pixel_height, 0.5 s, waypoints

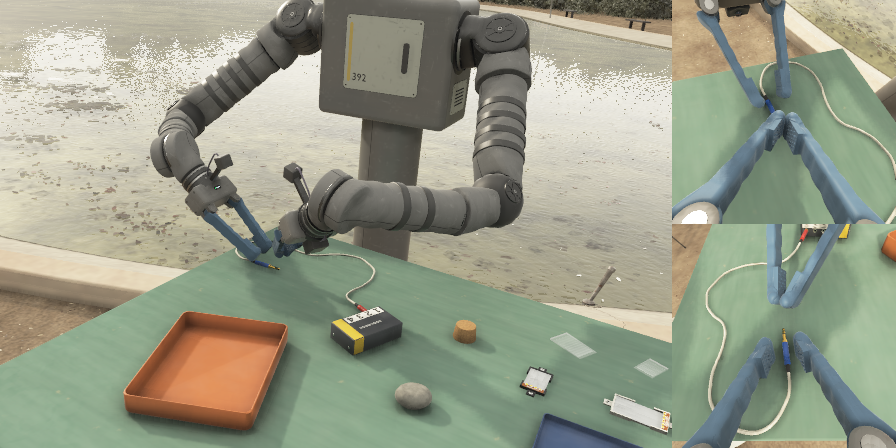R -123 497 1044, 70 61 -36, -46 0 -89, 24. L -73 476 1007, -39 64 66, 86 0 51, 0. Camera 533, 2 39 92, 100 -6 0

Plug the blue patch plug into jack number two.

R258258012500500500500 L275253034500495500501
